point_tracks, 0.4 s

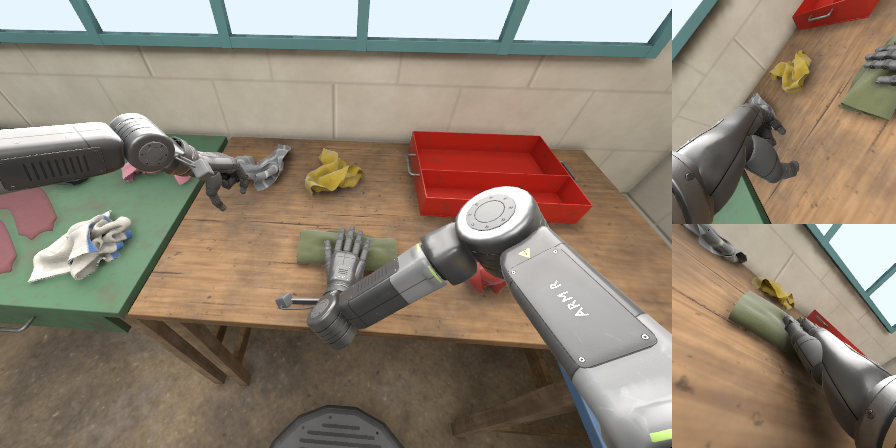R 15 117 702, 9 24 97, 16 -96 23, 30, tips 56 103 75, 26 144 96, 4 153 101, -18 145 97, -40 124 83. L -237 -61 637, 0 66 75, -51 65 -56, 31, tips 15 -15 124, 15 -79 125, 6 -43 75, -10 -40 66, -22 -39 60. Base. Head 4 46. Camera 1372, 0 -66 -75
0: (336.7, 264.8, 0.586)
1: (339.2, 279.4, 0.696)
2: (342.4, 259.6, 0.707)
3: (0.056, 0.103, 0.075)
4: (0.026, 0.144, 0.096)
5: (0.004, 0.153, 0.101)
6: (-0.018, 0.145, 0.097)
7: (-0.040, 0.124, 0.083)
10: (214.3, 151.7, 0.547)
11: (223.4, 203.0, 0.623)
12: (239.5, 189.7, 0.652)
13: (0.015, -0.015, 0.124)
14: (0.015, -0.079, 0.125)
15: (0.006, -0.043, 0.075)
16: (-0.010, -0.040, 0.066)
17: (-0.022, -0.039, 0.060)
base: (0.000, 0.000, 0.000)
head: (0.070, 0.804)

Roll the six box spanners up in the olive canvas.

0: (334.2, 277.0, 0.570)
1: (337.1, 290.2, 0.680)
2: (340.3, 270.1, 0.691)
3: (0.056, 0.104, 0.075)
4: (0.027, 0.143, 0.097)
5: (0.004, 0.154, 0.101)
7: (-0.040, 0.121, 0.087)
10: (214.3, 151.7, 0.547)
11: (223.3, 203.0, 0.623)
12: (239.5, 189.7, 0.652)
17: (-0.021, -0.039, 0.059)
head: (0.072, 0.804)
